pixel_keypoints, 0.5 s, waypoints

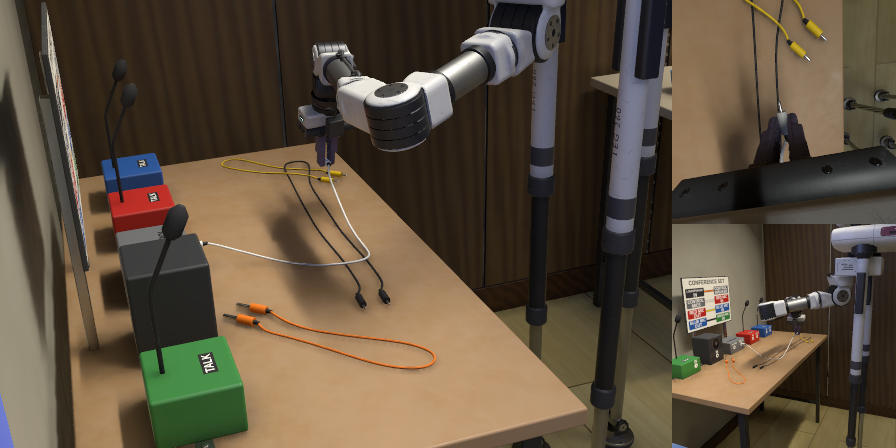R -21 -134 1787, -4 80 60, 91 -22 36, 11. Base. Camera 703, -5 -91 -41

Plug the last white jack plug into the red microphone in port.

R491325500485402501494400499 B525449501
